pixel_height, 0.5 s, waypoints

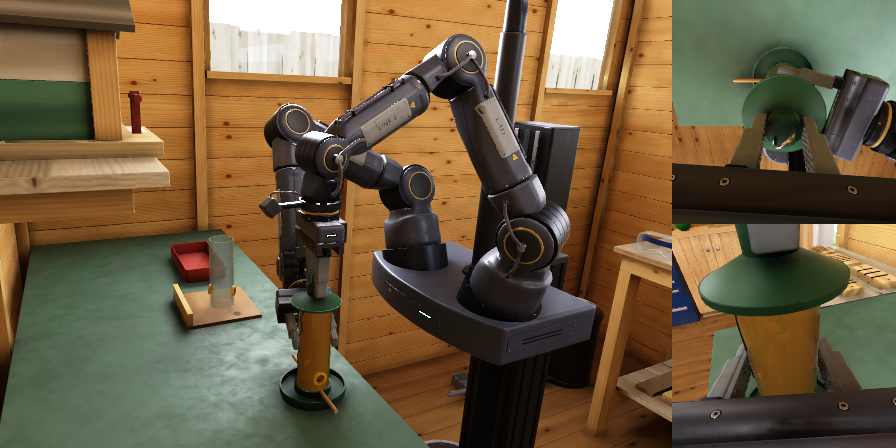R -16 444 807, 23 25 -94, -97 0 -23, 57. L -17 342 810, 0 100 0, -38 0 93, 32. Base. Camera 550, 1 28 96, 100 -5 0

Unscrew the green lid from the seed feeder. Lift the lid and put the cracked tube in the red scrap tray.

R314341102502500500495 L316284208500501500511 B500500500
